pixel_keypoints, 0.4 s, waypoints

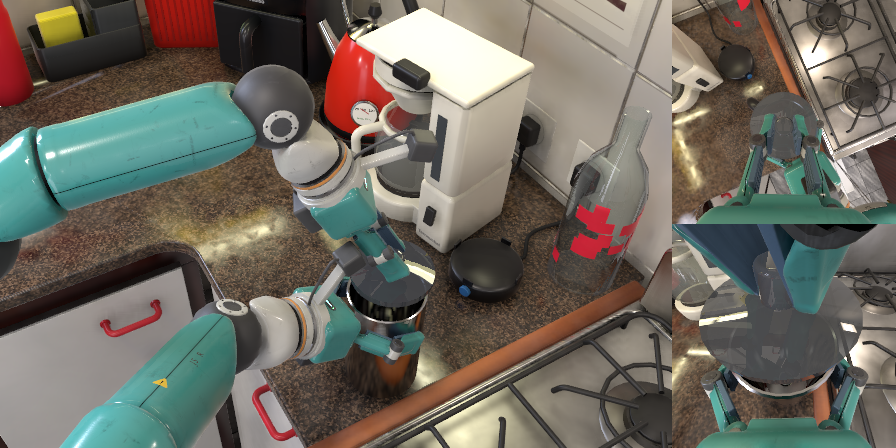R 63 104 845, 73 -2 68, 56 58 -58, 90. L 60 35 773, 49 58 65, 8 71 -70, 22. Camera 783, 0 -71 -71

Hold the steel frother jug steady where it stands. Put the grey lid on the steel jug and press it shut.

R476648501528590497578674504 L496453509552564517549544497
